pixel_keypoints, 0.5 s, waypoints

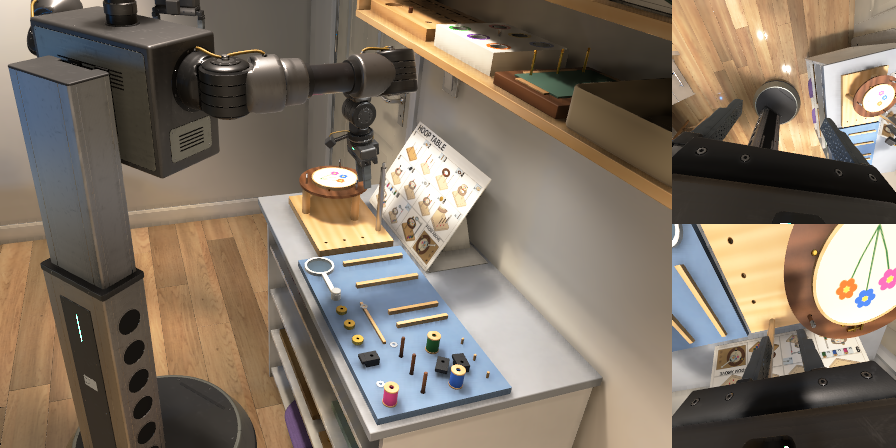R 79 -122 1729, 9 84 54, -33 -49 81, 36. L -431 -508 1699, -5 87 50, 99 11 -9, 110. Base. Camera 930, 5 -86 -50

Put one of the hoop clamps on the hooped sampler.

R529438405534508406525493409 L341158500 B500500500
